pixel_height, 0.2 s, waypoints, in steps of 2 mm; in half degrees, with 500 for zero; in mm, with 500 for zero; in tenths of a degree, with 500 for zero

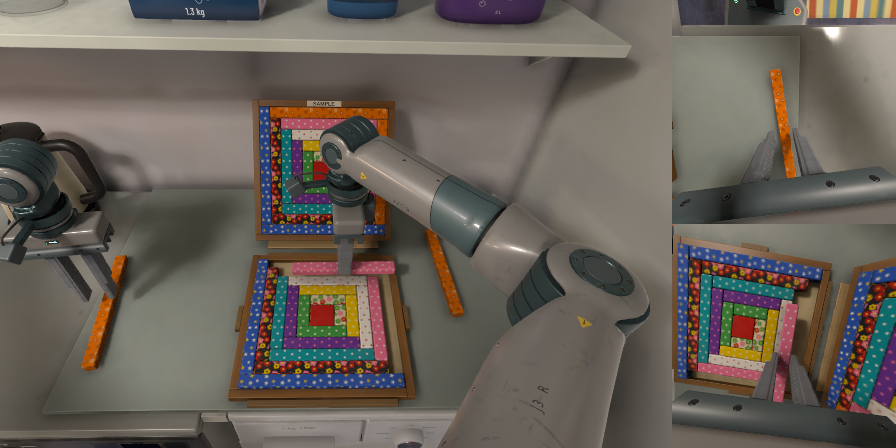R 29 570 483, 1 100 -1, -4 1 100, 21. L -407 577 414, 0 100 0, -99 0 -16, 33. Base. Camera 1492, 2 70 72, 100 -2 0

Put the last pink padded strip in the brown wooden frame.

R330257460501501500489 L097290458 B500500500
